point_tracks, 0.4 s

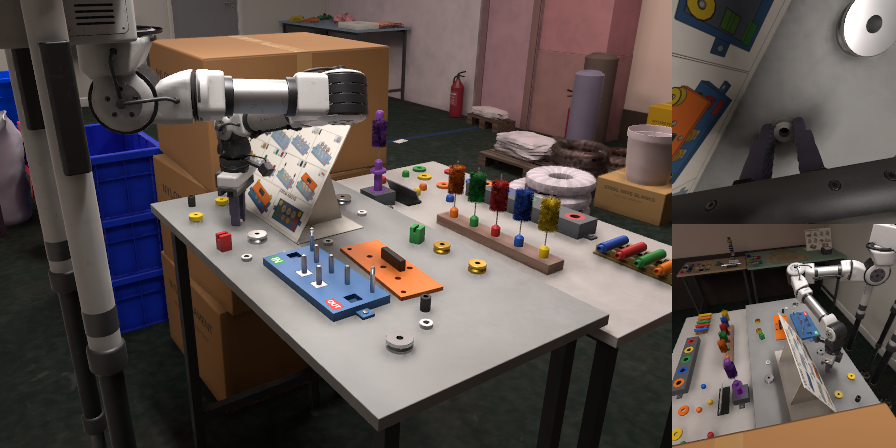R -230 -13 1449, -1 93 38, -22 37 -90, 22. Base. Camera 550, 0 -93 -38
0: (234.4, 168.5, 1.404)
1: (240.4, 214.3, 1.468)
2: (234.0, 220.7, 1.430)
base: (0.000, 0.000, 0.000)

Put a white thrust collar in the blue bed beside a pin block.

0: (234.7, 166.6, 1.401)
1: (239.2, 214.1, 1.455)
2: (236.1, 217.2, 1.437)
